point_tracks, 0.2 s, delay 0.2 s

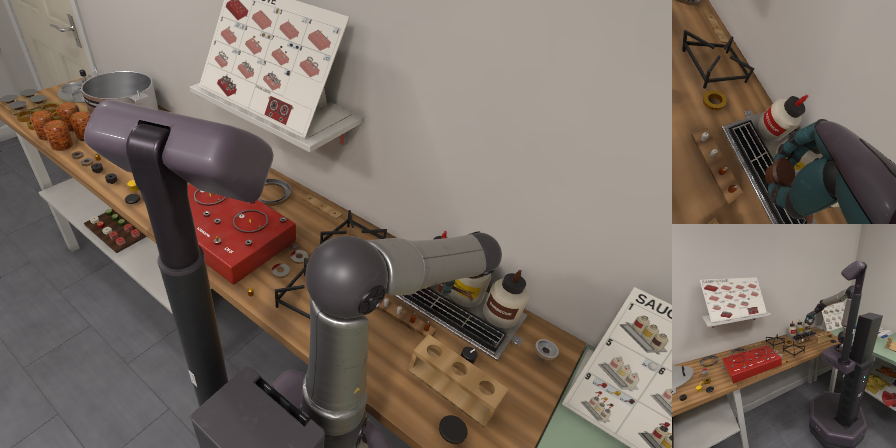R 246 136 1035, -5 76 65, 17 -63 75, 20, tips 16 28 124, 24 64 125, 6 63 125, -10 43 56, -22 42 51. Base. Camera 942, 5 -76 -65
0: (456.5, 244.6, 0.958)
1: (444.6, 290.0, 1.020)
2: (444.4, 277.0, 1.051)
3: (0.016, 0.028, 0.124)
4: (0.024, 0.064, 0.125)
5: (0.006, 0.063, 0.125)
6: (-0.010, 0.043, 0.056)
7: (-0.022, 0.042, 0.051)
base: (0.000, 0.000, 0.000)

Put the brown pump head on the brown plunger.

0: (478.6, 232.7, 0.952)
1: (463.2, 275.9, 1.023)
2: (467.2, 269.1, 1.039)
3: (0.018, 0.049, 0.117)
4: (0.022, 0.052, 0.121)
5: (0.006, 0.055, 0.122)
7: (-0.021, 0.041, 0.051)
